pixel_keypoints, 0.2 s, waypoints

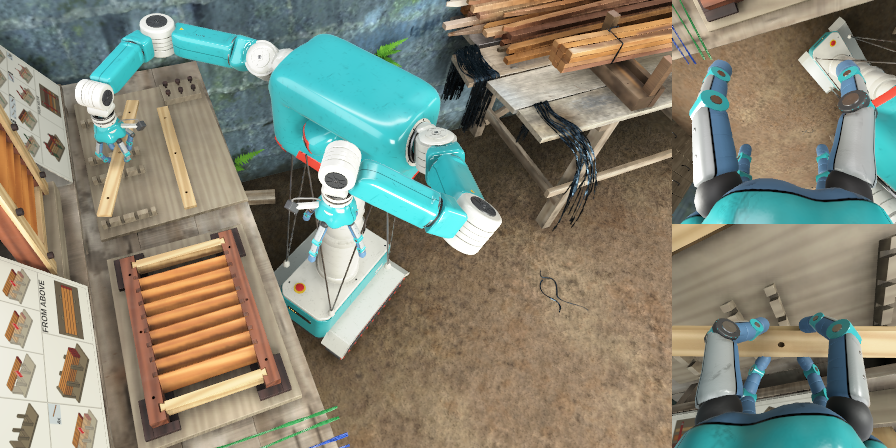R -616 -202 1504, -5 57 82, -67 59 -45, 49, tips 0 -30 123, 31 0 122, 0 32 122, -32 0 123. L -4 22 1110, -5 58 81, -80 -52 32, 126, tips 0 73 123, 73 0 123, 0 -73 123, -73 0 123. Base. Camera 1253, 6 -58 -81

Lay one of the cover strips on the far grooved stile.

R272346500293384497277399502t500511496i486500495m500485496r515500495 L502458501472485500527539500 B473496531
